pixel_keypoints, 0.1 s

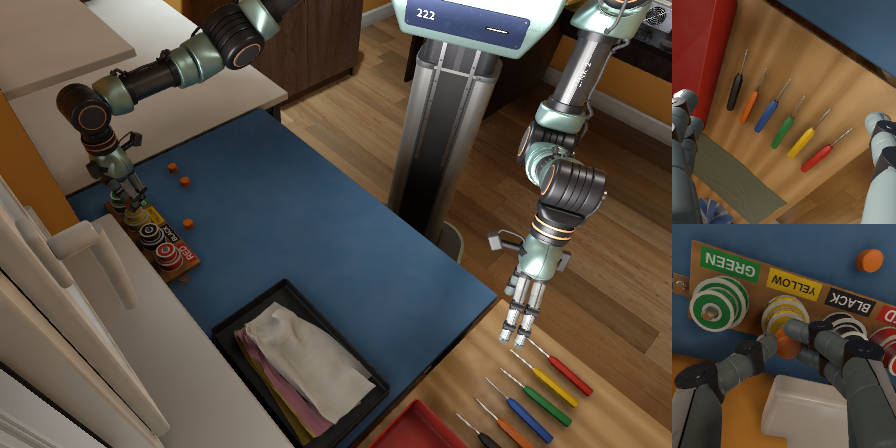R -450 -54 980, -1 64 77, 89 36 -28, 8, tips 0 -13 145, 12 8 146, -12 17 146. L 301 148 771, -20 87 46, 31 -39 87, 126, tips 0 75 145, 12 -74 147, -12 -74 147. Base. Camera 837, 5 -63 -77

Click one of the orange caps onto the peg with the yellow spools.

R274401502291461500298466503t500514494i500494498m500483493 L702540500673594500675666500t500500500i500501499m500501500 B500500500
